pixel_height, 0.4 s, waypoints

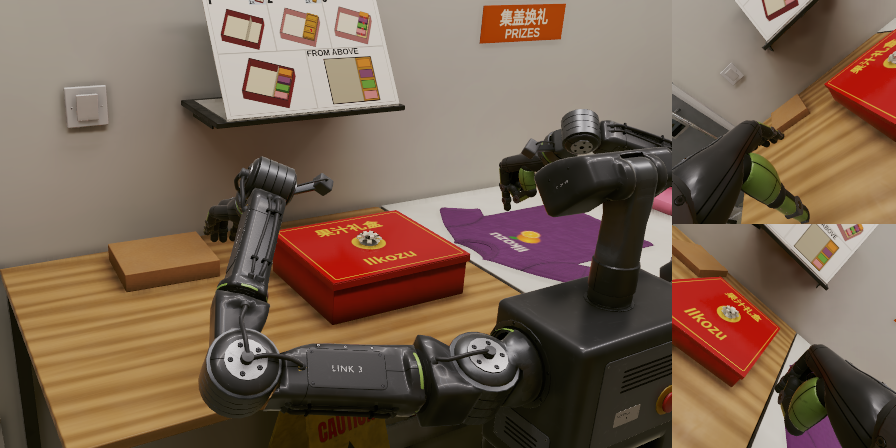R 366 523 1439, -7 99 11, -56 -13 82, 0, tips 21 44 80, 18 48 125, 6 44 74, -10 40 66, -22 38 60. L -136 535 1185, -9 98 18, 48 20 -86, 96, tips 15 12 123, 21 -104 125, 4 -106 126, -13 -107 122, -28 -103 103. Base. Camera 731, 1 37 93, 100 -4 0

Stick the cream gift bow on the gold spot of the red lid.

R508205206t500500502i499503501m500499501r500500500l500500500 L242252196t500500500i500498500m500500500r500501500l500499499
